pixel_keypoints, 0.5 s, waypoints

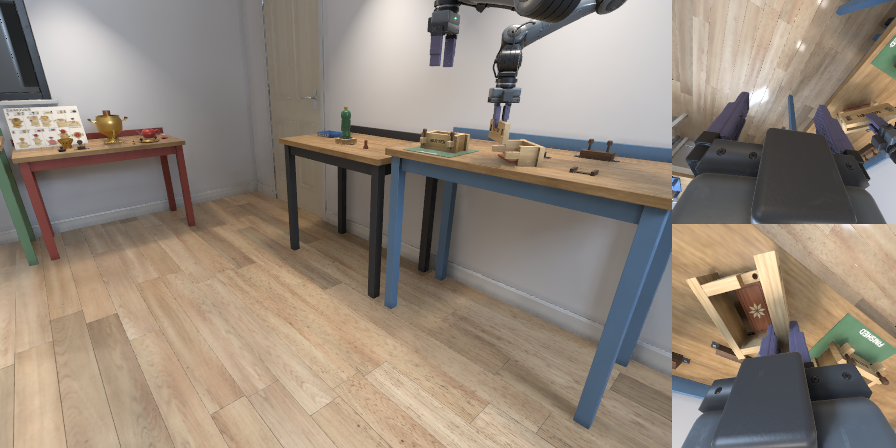R 592 -361 1288, 1 93 37, -99 -4 12, 18. L 302 -462 1017, 1 93 37, 58 -31 75, 94. Base. Camera 1148, -1 -93 -37

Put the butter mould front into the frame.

R662332523660382524654382522 L609186500611259500597257500 B500500500
